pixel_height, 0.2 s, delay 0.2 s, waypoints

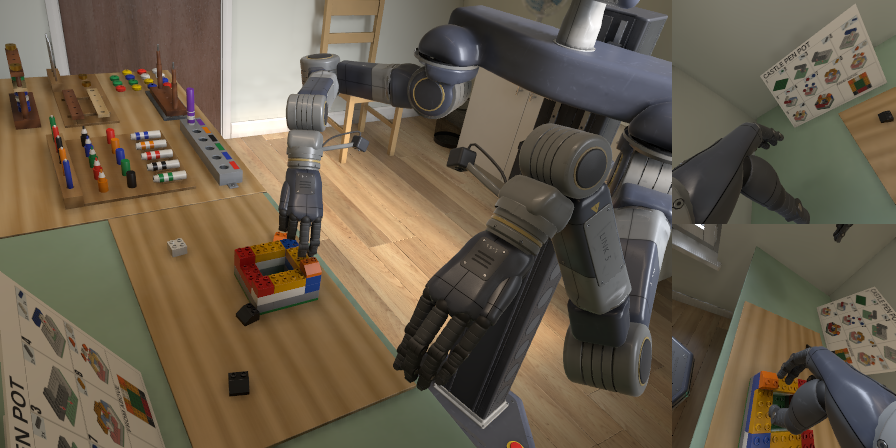R 14 592 820, -2 100 7, 9 7 -99, 38, tips 15 20 124, 24 73 125, 6 73 125, -10 40 66, -22 39 60. L 170 430 431, 0 100 0, 74 0 67, 96, tips 15 12 123, 21 -106 124, 4 -106 125, -13 -107 122, -28 -104 102. Base. Camera 718, 7 55 83, 99 -12 0

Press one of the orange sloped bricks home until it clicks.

R303242117503455499500t500500500i500500500m501500500r500500499l500500500 L439339288500500500500 B500500500
